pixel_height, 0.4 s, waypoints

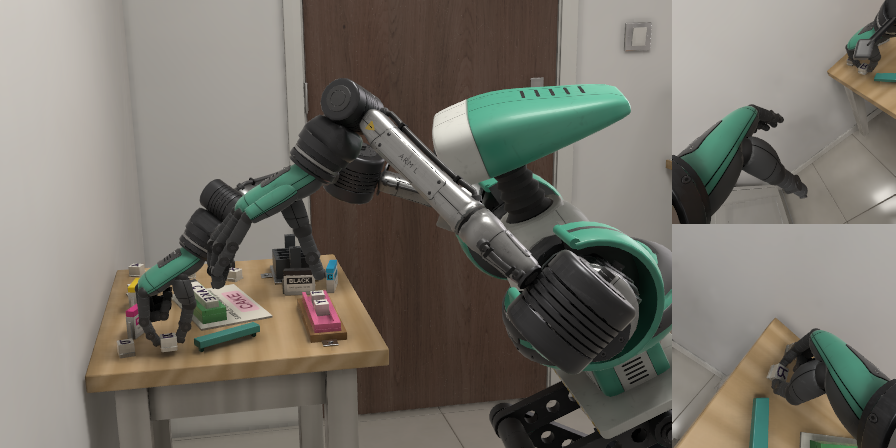R -272 473 1231, 0 100 1, -97 0 -25, 9, tips 15 28 124, 16 62 125, 6 44 70, -10 40 62, -21 40 56. L -89 302 988, 0 100 -1, 100 0 4, 96, tips 15 12 123, 21 -106 124, 4 -106 125, -13 -107 122, -28 -104 102. Camera 501, -1 24 97, 100 3 0

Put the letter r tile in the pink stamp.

R196300069500543500491t502518495i503483493m500500495r500501496l500501497 L269271200
